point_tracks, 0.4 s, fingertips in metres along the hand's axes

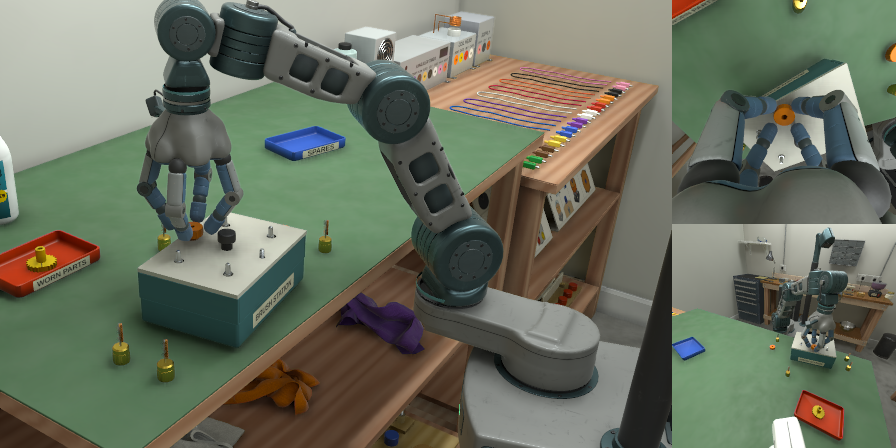R -198 -6 1086, -5 90 44, 99 11 -11, 35, tips 0 -27 158, 27 0 157, 0 27 157, -27 0 157. Base. Camera 1653, 5 -90 -44
0: (187.1, 135.7, 1.033)
1: (170.5, 216.7, 1.089)
2: (209.7, 221.0, 1.083)
3 thumb: (0.000, -0.027, 0.158)
4 index: (0.027, 0.000, 0.157)
5 middle: (0.000, 0.027, 0.157)
6 ring: (-0.027, 0.000, 0.157)
base: (0.000, 0.000, 0.000)

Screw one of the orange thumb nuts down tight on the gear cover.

0: (188.1, 138.1, 1.035)
1: (174.6, 219.4, 1.090)
2: (206.6, 223.0, 1.085)
3 thumb: (0.000, -0.021, 0.158)
4 index: (0.023, 0.000, 0.157)
5 middle: (0.000, 0.022, 0.157)
6 ring: (-0.022, 0.000, 0.157)
